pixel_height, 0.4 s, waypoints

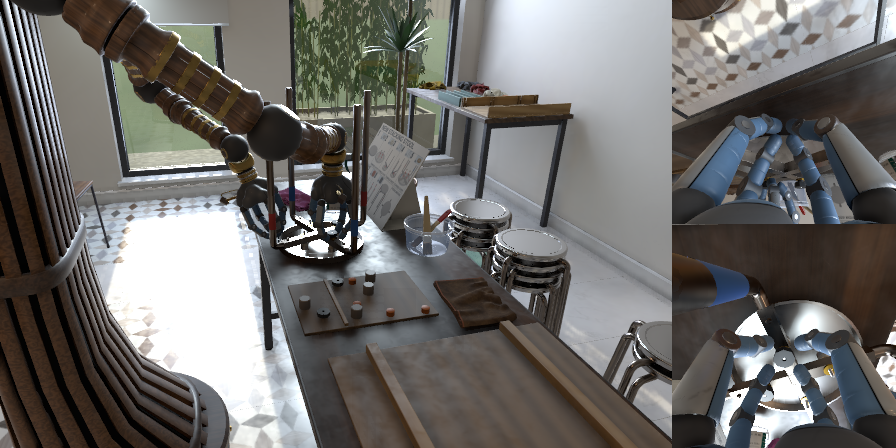R -7 617 1348, 0 100 0, -86 0 51, 48, tips 0 -34 179, 34 0 178, 0 34 179, -34 0 179. L -189 651 1418, 38 92 -6, -54 27 80, 16, tips 0 18 179, 18 0 179, 0 -18 179, -18 0 179. Base. Camera 685, 0 40 92, 100 -1 0

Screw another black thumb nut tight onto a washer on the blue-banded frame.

R331230068500503500481t500511500i490500500m500488500r511500500 L273231032500500500502t500500501i500500500m498498500r499500501 B500500500
